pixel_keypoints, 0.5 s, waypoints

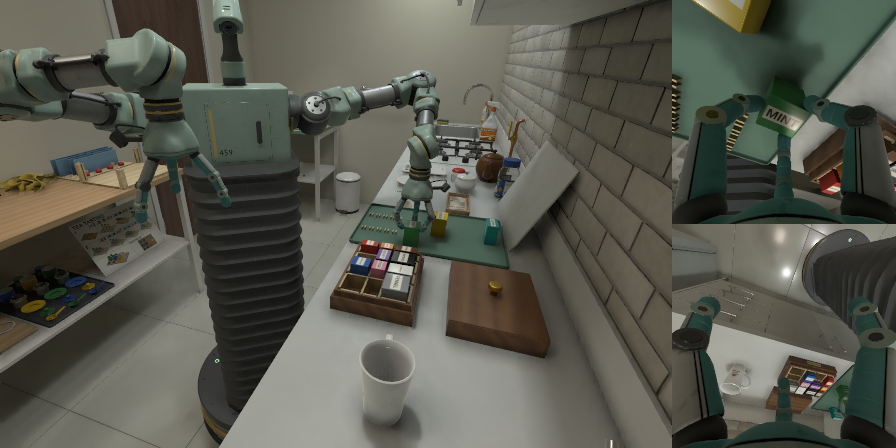R -293 -45 650, -1 90 44, 49 -38 79, 142, tips 0 -82 146, 71 41 146, -71 41 146. L 238 0 1053, -2 90 44, 66 34 -67, 53, tips 0 34 146, 29 -17 146, -30 -17 146. Base. Camera 533, 1 -90 -44

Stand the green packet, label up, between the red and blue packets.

R334368500308485504378446497t500500500i500500500m500500500 L580444500582503507569495493t500489496i485508495m515508495 B500500500
